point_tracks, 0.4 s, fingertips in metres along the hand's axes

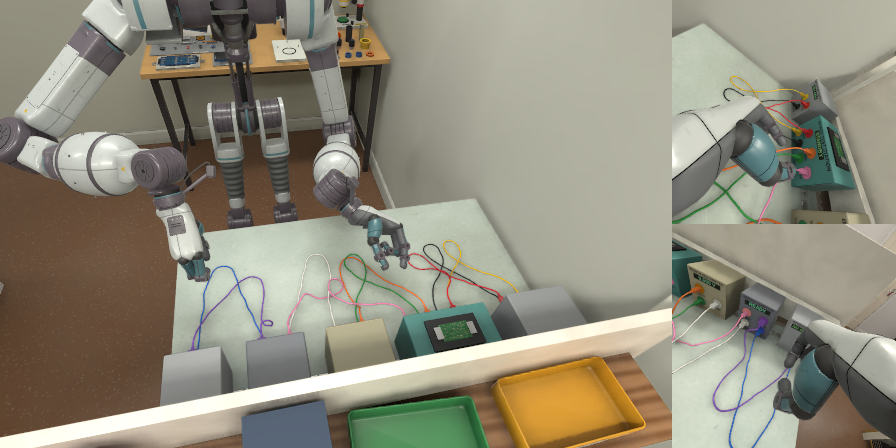R -309 101 925, 10 63 77, 20 75 -63, 10, tips 24 37 133, 26 80 135, 9 54 93. L 147 98 996, 20 91 -37, -88 0 -47, 20, tips 21 -30 153, 22 -86 155, 8 -55 93. Base. Camera 943, 4 -65 -76
0: (185.0, 235.0, 0.832)
1: (205.1, 260.3, 0.934)
2: (205.0, 270.6, 0.915)
3 thumb: (0.024, 0.037, 0.133)
4 index: (0.026, 0.080, 0.135)
5 middle: (0.009, 0.054, 0.093)
10: (381.2, 218.8, 1.040)
11: (386.2, 261.4, 0.986)
12: (398.8, 260.7, 1.005)
13 thumb: (0.021, -0.030, 0.153)
14 index: (0.022, -0.086, 0.155)
15 middle: (0.008, -0.055, 0.093)
base: (0.000, 0.000, 0.000)

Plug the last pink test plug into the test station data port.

0: (185.0, 235.0, 0.831)
1: (205.1, 260.3, 0.934)
2: (204.9, 270.7, 0.914)
3 thumb: (0.024, 0.036, 0.133)
5 middle: (0.009, 0.055, 0.092)
10: (380.5, 217.1, 1.043)
11: (385.5, 259.5, 0.989)
12: (398.3, 258.8, 1.007)
15 middle: (0.008, -0.054, 0.093)
